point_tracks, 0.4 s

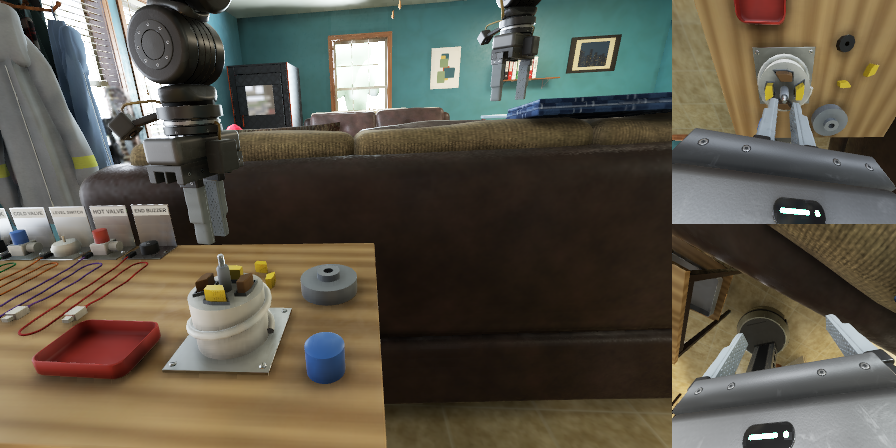R 400 -298 769, 5 94 33, 77 -25 59, 110. L -159 8 429, 5 94 34, 32 -33 89, 18. Camera 311, -5 -94 -33
0: (514.8, 35.1, 0.729)
1: (494.2, 94.4, 0.731)
2: (520.5, 93.2, 0.807)
10: (193.7, 133.2, 0.389)
11: (220.6, 224.2, 0.446)
12: (201.4, 234.6, 0.412)

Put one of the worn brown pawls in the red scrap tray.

0: (514.7, 35.3, 0.730)
1: (494.2, 94.5, 0.732)
2: (520.5, 93.3, 0.808)
10: (182.6, 136.9, 0.391)
11: (217.0, 229.5, 0.438)
12: (185.5, 234.7, 0.425)
